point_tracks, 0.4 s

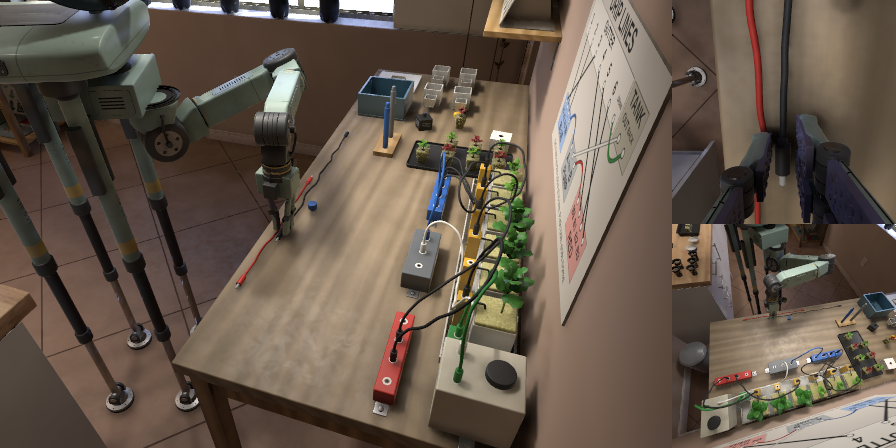R -128 -2 1107, 0 79 61, 95 19 -25, 17. Base. Camera 724, -1 -78 -63
0: (277.2, 179.6, 1.033)
1: (274.2, 220.9, 1.111)
2: (288.4, 223.8, 1.102)
base: (0.000, 0.000, 0.000)

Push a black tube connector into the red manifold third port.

0: (276.8, 183.8, 1.040)
1: (277.5, 225.1, 1.116)
2: (285.2, 226.6, 1.111)
